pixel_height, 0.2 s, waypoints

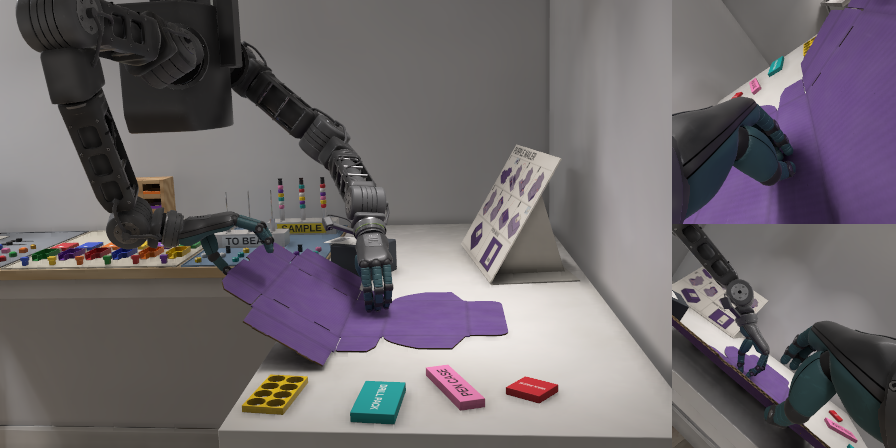R -167 291 1344, 61 78 11, 77 -62 14, 61, tips 15 10 124, 21 86 125, 4 86 125, -12 87 122. L 48 402 1413, 1 99 -17, -10 17 98, 9, tips 15 -36 124, 21 -59 126, 4 -60 125, -12 -60 122. Base. Camera 422, -1 17 99, 100 5 0

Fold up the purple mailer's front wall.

R243271109500500503501t500499500i500500500m500500500r500500500 L369308009500500500506t501506502i500500500m500501500r500500500 B500500500
